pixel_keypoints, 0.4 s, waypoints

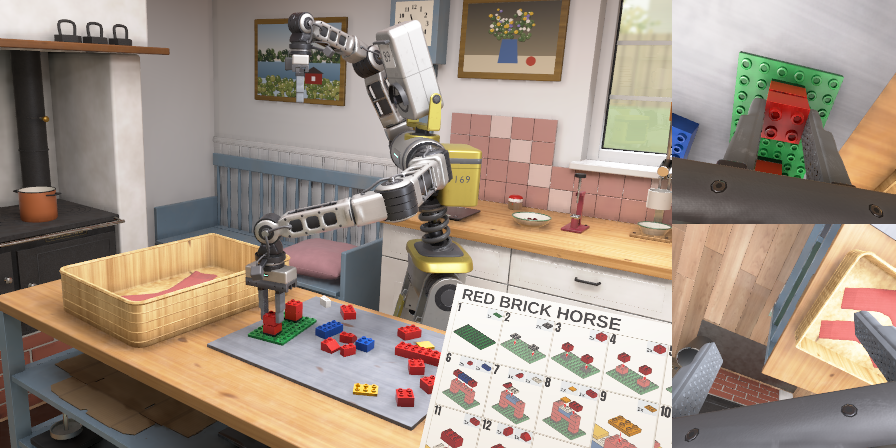R -106 -374 1817, -3 97 24, 5 24 -97, 110. L -148 212 1427, 0 97 25, -89 -12 45, 30. Base. Camera 618, 3 -97 -24

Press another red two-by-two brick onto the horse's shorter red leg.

R464248500 L436570503433642497440644506 B500500500
